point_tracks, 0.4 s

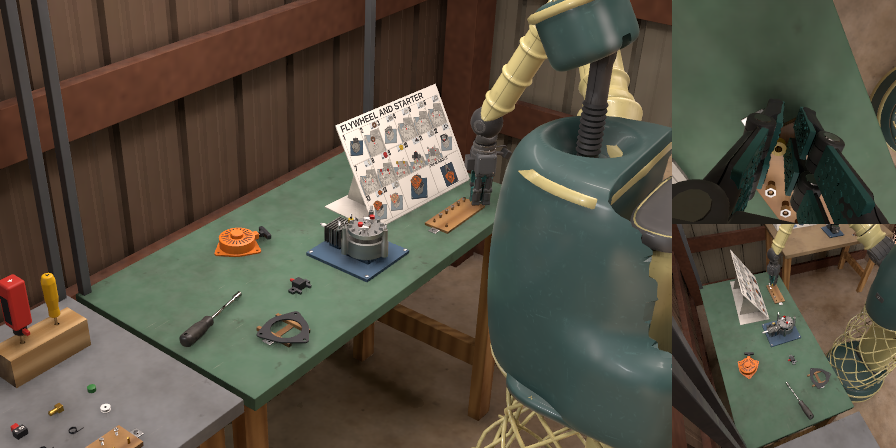R 406 -75 2623, 0 87 50, 10 50 -86, 13. Base. Camera 1279, 0 -86 -50
0: (482.6, 157.9, 2.563)
1: (477.7, 193.5, 2.637)
2: (480.4, 199.0, 2.609)
base: (0.000, 0.000, 0.000)

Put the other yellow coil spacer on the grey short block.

0: (483.0, 154.7, 2.558)
1: (478.6, 191.4, 2.627)
2: (480.3, 194.8, 2.609)
